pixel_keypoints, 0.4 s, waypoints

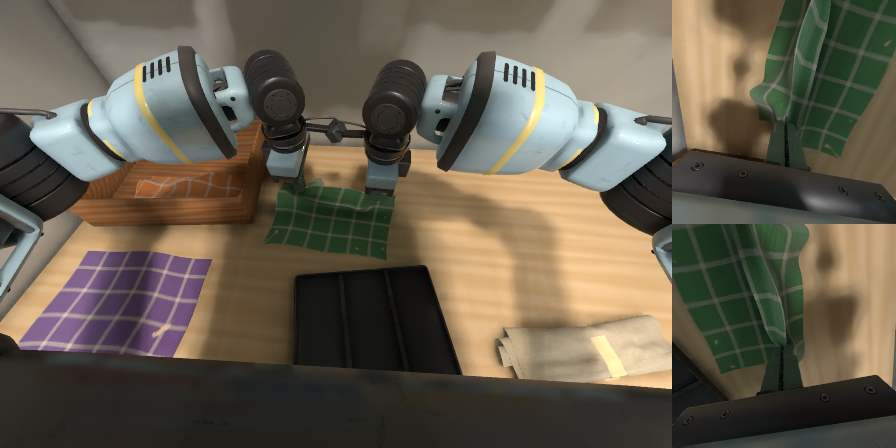R 81 -64 491, 3 45 89, 14 -89 44, 2. L -77 -84 504, 3 46 89, -13 88 -45, 2. Base. Head 3 55. Camera 430, 0 -57 -82

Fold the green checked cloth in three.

R545408439537470463538452464 L444389444459451471460441463 B500500500 E504495
